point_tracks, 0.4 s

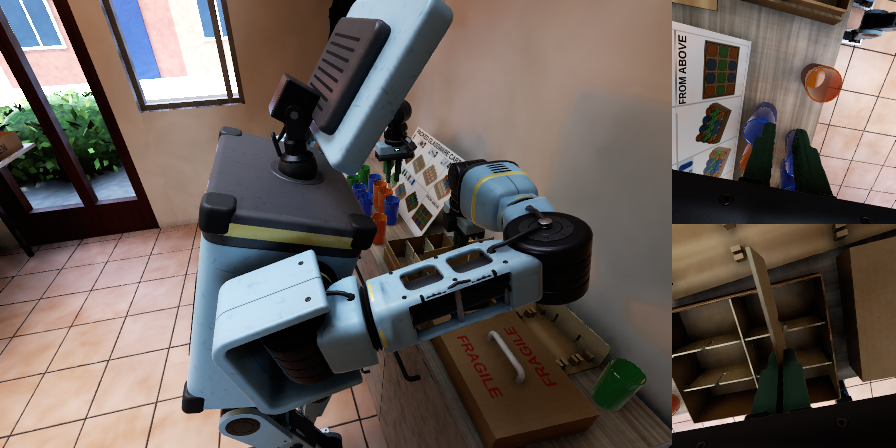R 311 66 819, 11 81 57, 19 55 -81, 2. L 185 -150 1061, 3 83 55, -98 13 -14, 18. Base. Camera 689, -3 -83 -56
0: (463.3, 209.7, 0.750)
1: (455.7, 246.5, 0.828)
2: (460.0, 251.9, 0.810)
10: (393.8, 141.8, 0.995)
11: (385.8, 178.0, 1.059)
12: (397.0, 176.7, 1.064)
base: (0.000, 0.000, 0.000)

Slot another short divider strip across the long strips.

0: (449.6, 222.3, 0.764)
1: (444.7, 257.6, 0.841)
2: (448.3, 262.6, 0.825)
10: (393.9, 141.8, 0.995)
11: (385.8, 178.0, 1.059)
12: (397.0, 176.7, 1.064)
